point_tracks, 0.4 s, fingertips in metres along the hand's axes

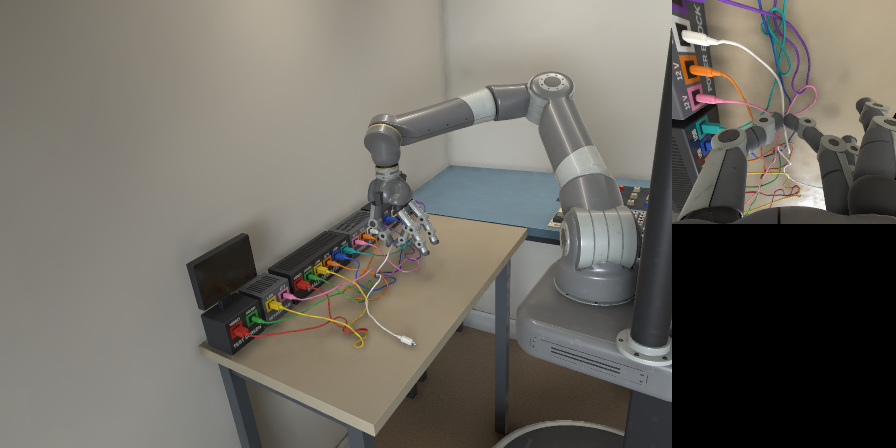R 152 39 1289, 13 91 39, 85 11 -52, 0, tips 0 -13 177, 30 101 173, 0 9 179, -30 99 175. Base. Camera 653, -13 -91 -40
0: (388.7, 195.5, 1.241)
1: (389.0, 237.5, 1.294)
2: (395.9, 238.4, 1.283)
3 thumb: (0.000, -0.013, 0.177)
4 index: (0.030, 0.101, 0.173)
5 middle: (0.000, 0.009, 0.179)
6 ring: (-0.030, 0.099, 0.175)
base: (0.000, 0.000, 0.000)

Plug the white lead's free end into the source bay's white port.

0: (399.7, 187.2, 1.273)
1: (399.9, 228.3, 1.327)
2: (406.3, 229.5, 1.315)
3 thumb: (0.000, 0.005, 0.169)
4 index: (0.030, 0.094, 0.176)
5 middle: (0.000, -0.016, 0.166)
6 ring: (-0.030, 0.096, 0.176)
